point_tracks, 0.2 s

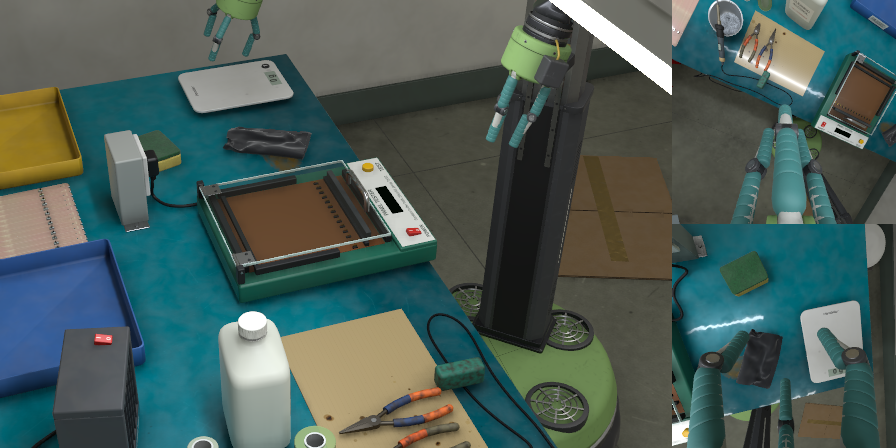R -222 -343 2153, -36 72 59, -62 -66 43, 85. L 234 -129 1558, -33 85 40, -92 -39 7, 30. Camera 1974, 2 -80 -60
0: (240.0, -5.4, 2.082)
1: (236.6, 62.7, 2.130)
2: (205.5, 31.1, 2.175)
10: (535.4, 53.5, 1.510)
11: (484.2, 124.4, 1.559)
12: (517.4, 138.2, 1.556)

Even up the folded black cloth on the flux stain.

0: (239.5, -6.2, 2.082)
1: (236.2, 61.9, 2.130)
2: (205.2, 30.3, 2.175)
10: (535.1, 53.1, 1.510)
11: (483.9, 124.1, 1.559)
12: (517.0, 137.9, 1.556)
